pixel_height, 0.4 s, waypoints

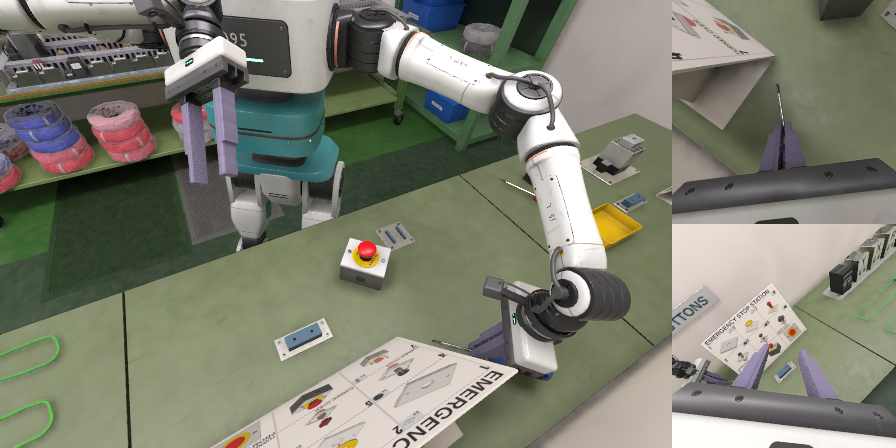R -169 284 339, 12 61 -78, -84 48 25, 55. L 289 587 189, -14 99 5, 27 -1 96, 5. Base. Camera 638, 2 76 65, 100 -3 0

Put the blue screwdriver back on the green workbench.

R212171354500500500500 L474354038499504499495 B500500500
